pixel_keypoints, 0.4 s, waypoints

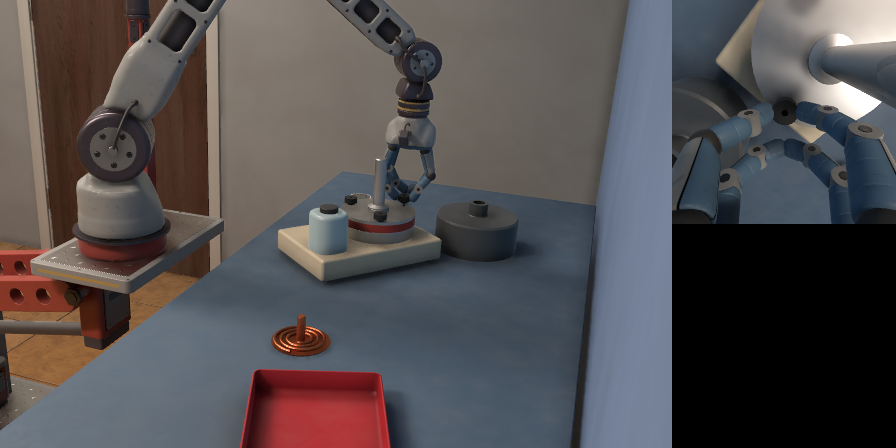R 137 -63 1476, -5 94 34, -97 -13 21, 17, tips 18 -15 146, 18 18 146, -18 5 142, -18 -5 142. Camera 551, 4 -94 -34

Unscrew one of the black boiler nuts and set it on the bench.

R577346492577440493566437492t500517493i500478491m500489495r500511495
